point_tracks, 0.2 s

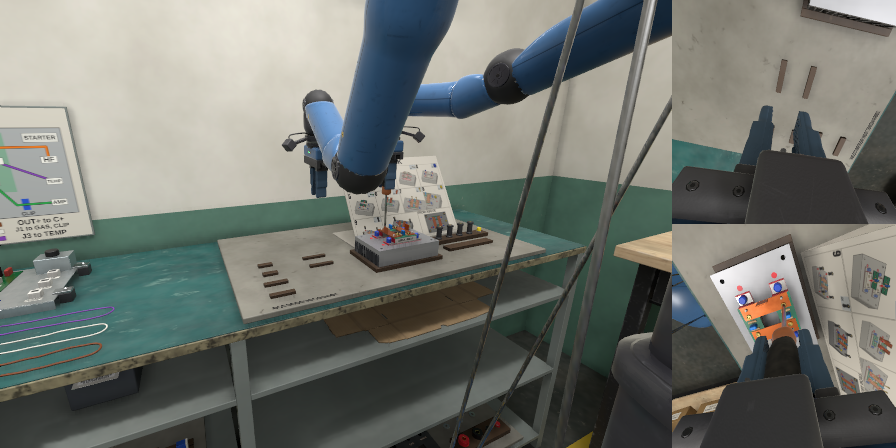R 146 -115 942, 0 96 28, -27 -27 92, 30. L -48 -89 904, -1 94 35, 43 32 -84, 24. Base. Camera 386, -1 -96 -28
0: (387.5, 140.1, 0.909)
1: (389.4, 184.5, 0.919)
2: (382.2, 181.8, 0.965)
10: (317.4, 146.2, 0.862)
11: (320.8, 192.5, 0.885)
12: (314.7, 188.7, 0.922)
base: (0.000, 0.000, 0.000)

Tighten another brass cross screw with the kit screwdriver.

0: (387.4, 141.0, 0.909)
1: (385.0, 185.1, 0.924)
2: (386.2, 182.8, 0.962)
10: (317.4, 146.3, 0.863)
11: (320.8, 192.6, 0.886)
12: (314.7, 188.8, 0.923)
